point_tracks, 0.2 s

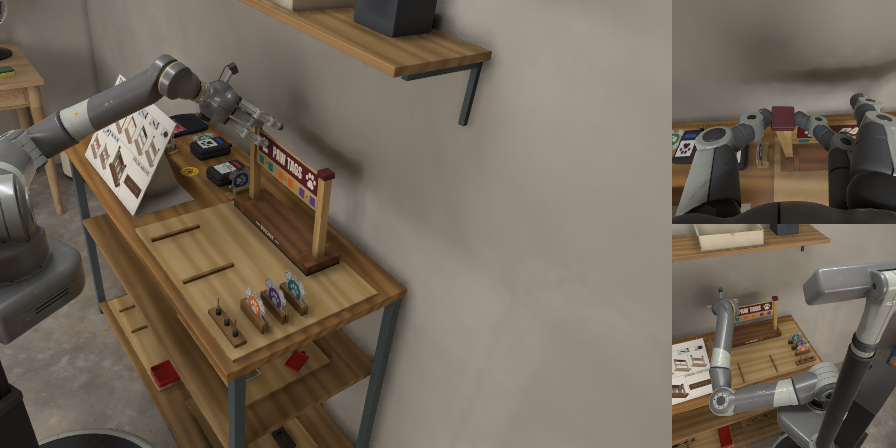R -227 -296 1505, 61 19 77, 55 61 -58, 26, tips 0 -27 175, 30 95 177, 0 22 177, -30 94 176. Base. Camera 937, 10 -82 -57
0: (219.7, 100.2, 1.412)
1: (249.3, 111.9, 1.518)
2: (257.0, 120.1, 1.491)
3: (0.000, -0.027, 0.175)
4: (0.030, 0.095, 0.177)
5: (0.000, 0.022, 0.177)
6: (-0.030, 0.094, 0.176)
base: (0.000, 0.000, 0.000)

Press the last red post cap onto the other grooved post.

0: (220.6, 97.6, 1.415)
1: (250.9, 113.3, 1.516)
2: (256.0, 118.3, 1.497)
3: (0.000, -0.015, 0.172)
5: (0.000, 0.005, 0.171)
